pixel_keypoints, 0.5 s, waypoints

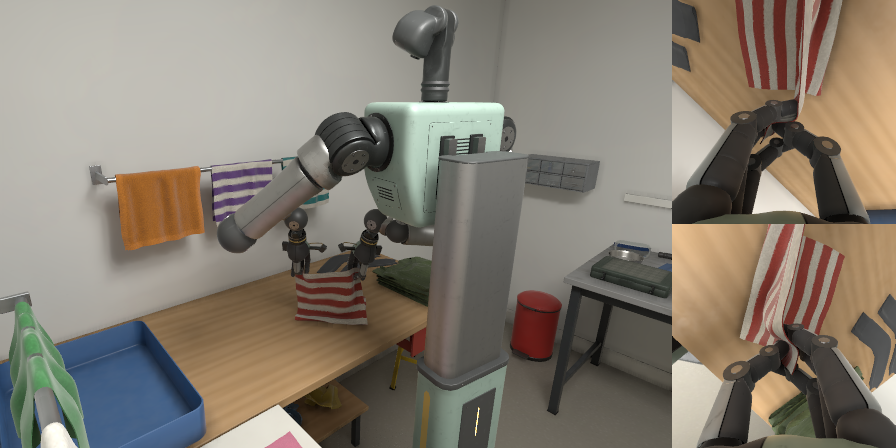R 70 181 1423, -25 82 51, -26 -57 78, 0, tips 0 -3 144, 23 -4 145, 0 10 150, -23 -12 139. L -127 172 1433, 0 81 59, -14 59 -80, 0, tips 0 -5 140, 23 7 142, 0 -15 152, -23 12 139. Base. Camera 1550, 1 -95 -30

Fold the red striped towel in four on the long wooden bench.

R530542457520585460518579460t500524483i500490494m500475488r500499499 L457539456459581461461571467t500482488i500506496m500530486r500499500 B500500500
